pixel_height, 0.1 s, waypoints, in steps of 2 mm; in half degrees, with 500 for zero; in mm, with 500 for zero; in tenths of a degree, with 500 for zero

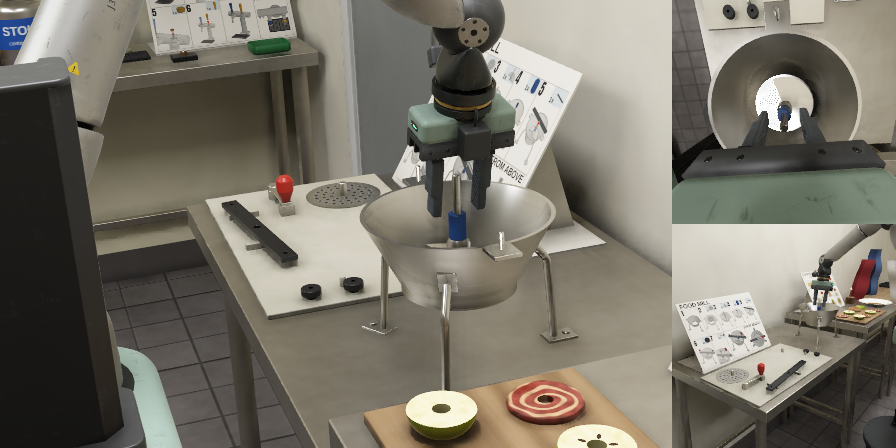R 110 450 1217, -6 98 20, 95 0 31, 44. Base. Camera 1434, -2 36 93, 100 7 0

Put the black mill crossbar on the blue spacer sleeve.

R448153519500500500500 B499500500
